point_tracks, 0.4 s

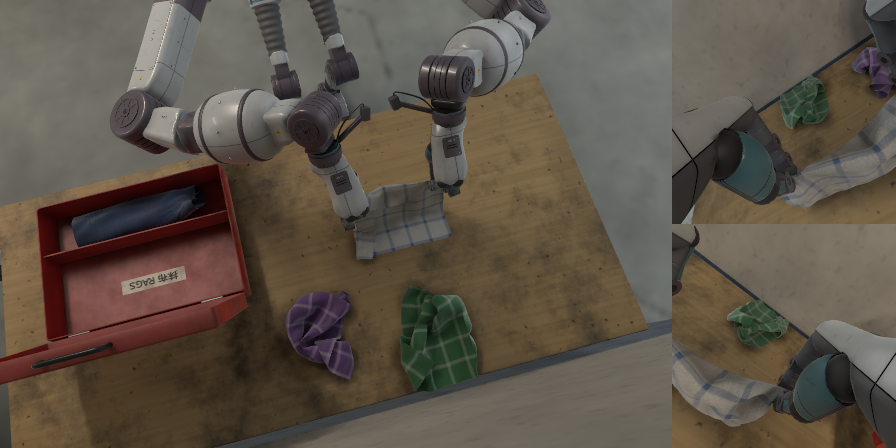R 31 -28 1090, 4 30 95, 35 89 -29, 0, tips 22 52 153, 29 66 156, 5 59 154. L 223 -91 1104, 4 30 95, -25 -92 30, 0, tips 21 -47 154, 31 -62 155, 5 -60 154. Base. Camera 2020, -4 -29 -96
0: (348.7, 190.3, 0.976)
1: (347.5, 206.1, 1.093)
2: (350.8, 214.2, 1.087)
3: (0.022, 0.052, 0.153)
4: (0.029, 0.066, 0.156)
5: (0.005, 0.059, 0.154)
10: (445.4, 158.3, 0.990)
11: (434.8, 177.5, 1.107)
12: (437.6, 185.6, 1.101)
13: (0.021, -0.047, 0.154)
14: (0.031, -0.062, 0.155)
15: (0.005, -0.060, 0.154)
base: (0.000, 0.000, 0.000)

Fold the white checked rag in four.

0: (342.2, 178.5, 1.032)
1: (341.7, 194.4, 1.150)
2: (344.8, 202.0, 1.144)
3: (0.025, 0.085, 0.138)
4: (0.028, 0.042, 0.145)
5: (0.007, 0.050, 0.149)
10: (433.5, 148.4, 1.047)
11: (424.4, 167.3, 1.164)
12: (427.1, 175.0, 1.158)
13: (0.025, -0.082, 0.139)
14: (0.028, -0.039, 0.144)
15: (0.007, -0.050, 0.148)
